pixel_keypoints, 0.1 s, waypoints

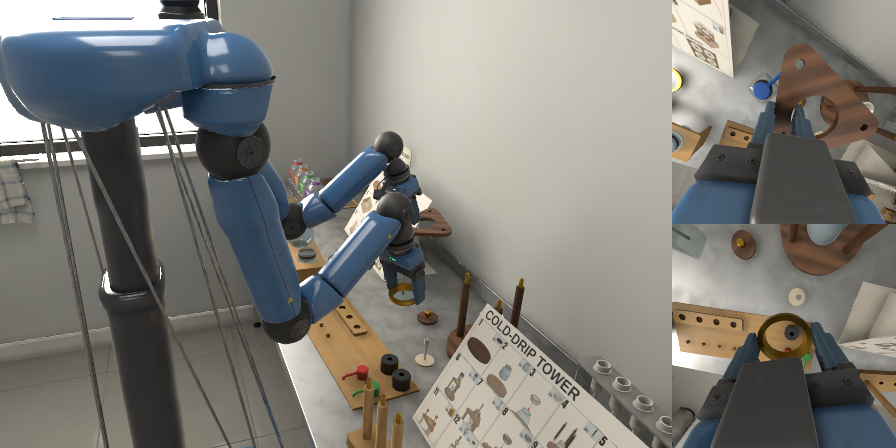R 163 155 1199, 18 83 53, 65 30 -69, 75. L 207 -19 1412, 33 80 50, 58 24 -78, 27. Base. Camera 824, 1 -92 -40

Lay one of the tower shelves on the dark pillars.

R563535502554585498581607505 L562434501576489509570488494 B500473500
